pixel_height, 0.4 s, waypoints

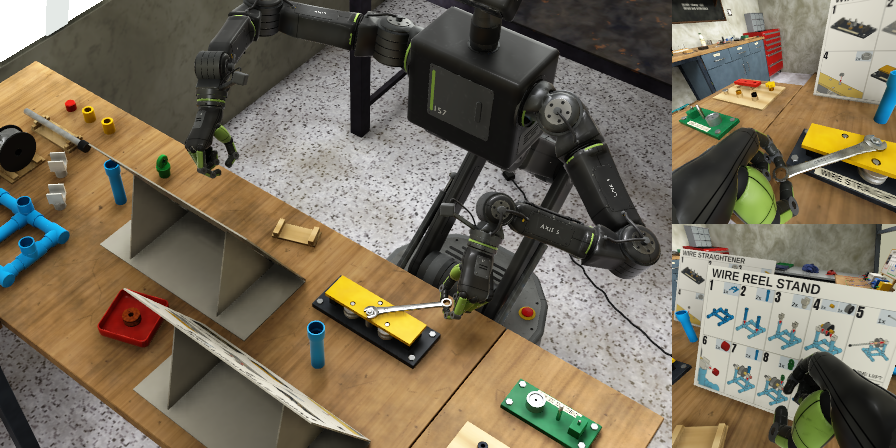R -257 1351 1410, 39 86 -34, -63 -1 -78, 8, tips 18 31 107, 18 63 108, 7 44 74, -10 40 66, -22 39 59. L 186 1458 1127, -50 86 -9, -10 4 99, 6, tips 18 -32 106, 19 -61 108, 6 -46 62, -10 -44 56, -22 -42 51. Base. Camera 1497, -1 73 68, 100 2 0

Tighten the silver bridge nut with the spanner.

R224172146500500500499t499501499i501499500m500500500l500499499 L442310040500504500494t501495498i501509496m500500500r500501499l501500500 B500500500
